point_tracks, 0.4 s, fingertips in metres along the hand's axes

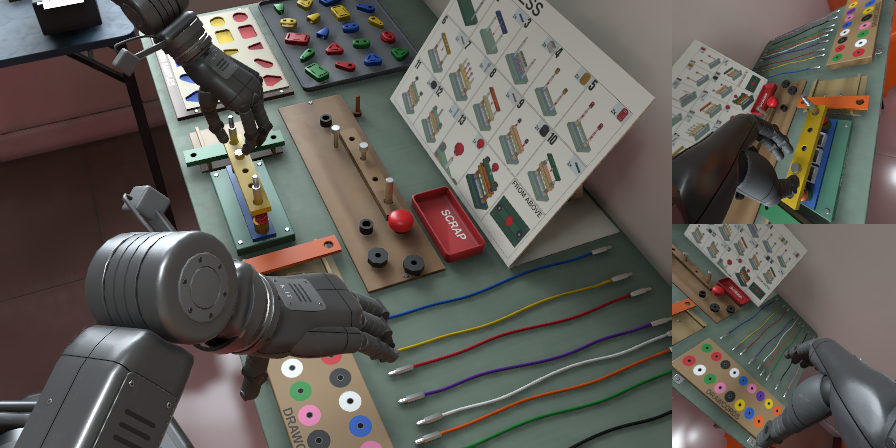R -23 120 616, 1 67 74, 86 -38 33, 96, tips 15 -12 123, 21 106 124, 4 106 125, -13 107 122, -28 104 102. L -146 -124 1013, 3 67 74, -91 -28 29, 27, tips 15 -24 124, 24 -66 125, 6 -67 125, -10 -41 64, -21 -39 58. Camera 784, -1 -67 -74
0: (302.9, 274.5, 0.527)
1: (250.5, 386.7, 0.597)
2: (363.7, 329.0, 0.636)
3 thumb: (0.015, -0.012, 0.123)
4 index: (0.021, 0.106, 0.124)
5 middle: (0.004, 0.106, 0.125)
6 ring: (-0.013, 0.107, 0.122)
7 little: (-0.028, 0.104, 0.102)
10: (223.9, 70.9, 0.924)
11: (221.9, 134.8, 1.020)
12: (249.9, 142.7, 1.006)
13 thumb: (0.015, -0.024, 0.124)
14 index: (0.024, -0.066, 0.125)
15 middle: (0.006, -0.067, 0.125)
16 ring: (-0.010, -0.041, 0.064)
17 little: (-0.021, -0.039, 0.058)

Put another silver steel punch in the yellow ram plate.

0: (302.0, 274.7, 0.527)
1: (249.8, 386.9, 0.597)
2: (363.1, 329.1, 0.635)
10: (252.0, 24.8, 0.905)
11: (247.2, 95.1, 1.000)
12: (275.1, 101.4, 0.988)
13 thumb: (0.015, -0.027, 0.124)
16 ring: (-0.010, -0.040, 0.065)
17 little: (-0.021, -0.039, 0.060)
